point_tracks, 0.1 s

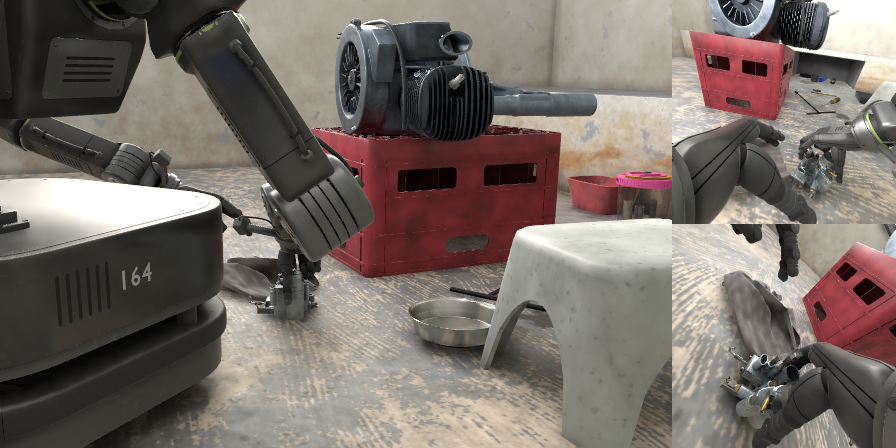R -73 113 1204, 0 98 21, 14 -21 97, 78, tips 12 -10 103, 20 79 105, 5 82 106, -8 34 55, -18 33 50. L -188 16 1216, 57 76 -32, -64 16 -75, 81, tips 13 11 103, 20 -89 104, 5 -90 105, -9 -34 56, -18 -32 50. Camera 409, 0 -98 -21
0: (291.5, 220.6, 1.179)
1: (286.7, 298.0, 1.157)
2: (297.8, 280.8, 1.252)
3: (0.012, -0.010, 0.103)
4: (0.020, 0.079, 0.105)
5: (0.005, 0.082, 0.106)
6: (-0.008, 0.034, 0.055)
7: (-0.018, 0.033, 0.050)
10: (191.6, 181.1, 1.254)
11: (204.1, 237.3, 1.178)
12: (247.9, 227.3, 1.254)
13: (0.013, 0.011, 0.103)
14: (0.020, -0.089, 0.104)
15: (0.005, -0.090, 0.105)
16: (-0.009, -0.034, 0.056)
17: (-0.018, -0.032, 0.050)

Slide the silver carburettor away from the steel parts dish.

0: (291.6, 221.0, 1.180)
1: (288.8, 295.1, 1.174)
2: (296.0, 284.0, 1.235)
3: (0.013, 0.021, 0.106)
4: (0.019, 0.069, 0.106)
5: (0.005, 0.068, 0.105)
6: (-0.008, 0.034, 0.053)
7: (-0.018, 0.033, 0.048)
10: (191.7, 181.2, 1.254)
11: (204.1, 237.4, 1.178)
12: (247.9, 227.5, 1.254)
13: (0.013, 0.010, 0.103)
